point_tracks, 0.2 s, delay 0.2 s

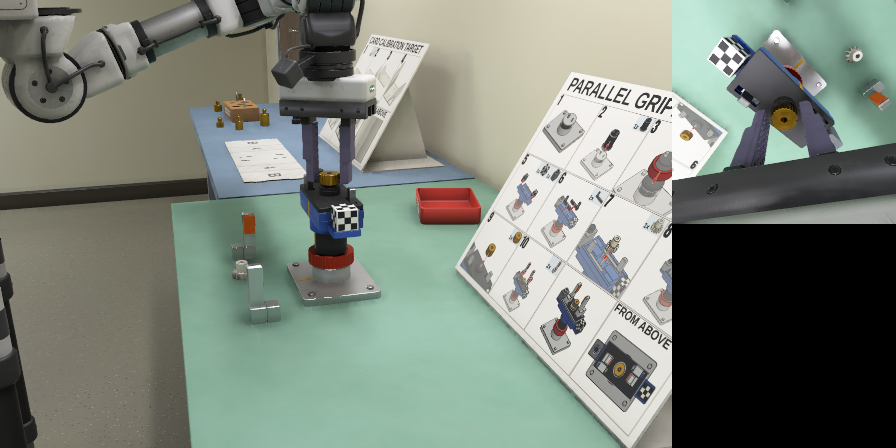R -9 -65 896, 1 95 31, -95 -9 31, 34. Base. Camera 367, -2 -95 -31
0: (326.5, 75.2, 0.860)
1: (348.3, 172.8, 0.888)
2: (308.5, 170.1, 0.905)
base: (0.000, 0.000, 0.000)

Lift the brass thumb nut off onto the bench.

0: (326.5, 74.4, 0.859)
1: (351.3, 171.6, 0.890)
2: (305.4, 169.8, 0.902)
